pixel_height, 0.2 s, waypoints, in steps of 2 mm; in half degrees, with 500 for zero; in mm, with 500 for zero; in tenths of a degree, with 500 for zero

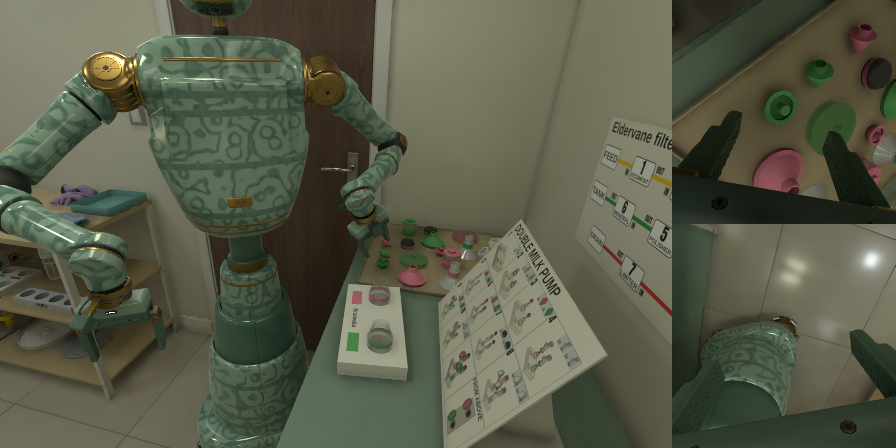R -412 503 522, 0 100 0, -96 0 -27, 110. L 123 475 917, 32 88 34, 77 -45 45, 72. Base. Camera 1366, 0 40 91, 100 0 0

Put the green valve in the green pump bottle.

R128347432 L374240440505483492500 B500500500
